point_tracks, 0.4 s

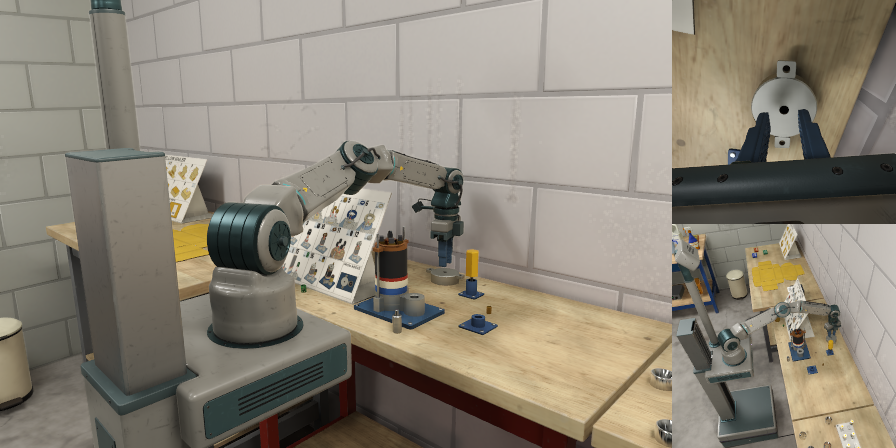R 303 101 1477, 3 97 22, 52 -20 83, 29. Base. Camera 500, -3 -97 -22
0: (445.1, 217.2, 1.451)
1: (441.2, 261.9, 1.457)
2: (447.4, 257.3, 1.498)
base: (0.000, 0.000, 0.000)

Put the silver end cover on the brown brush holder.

0: (445.1, 223.7, 1.455)
1: (436.9, 271.4, 1.435)
2: (451.2, 260.4, 1.528)
